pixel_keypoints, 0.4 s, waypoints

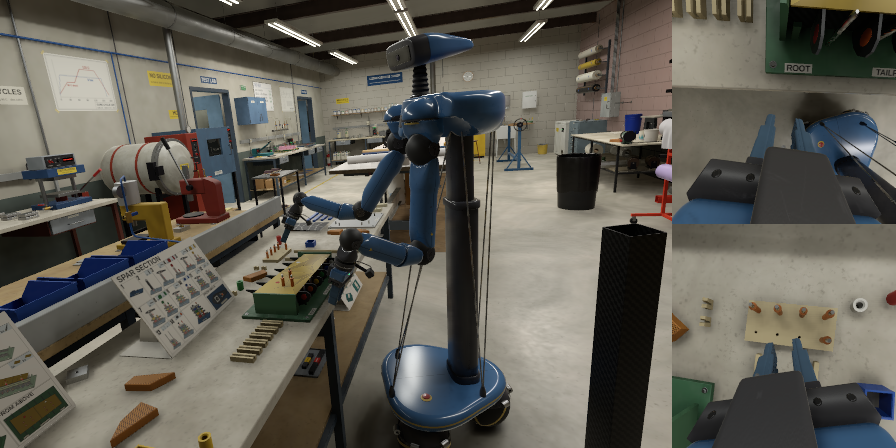R -265 77 2036, -39 89 22, -1 -24 97, 25. L -3 250 1339, -23 90 37, 40 -26 88, 26. Base. Camera 1434, -9 -96 -25

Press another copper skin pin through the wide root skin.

R455487533447520534448516533 L506564500 B500500500
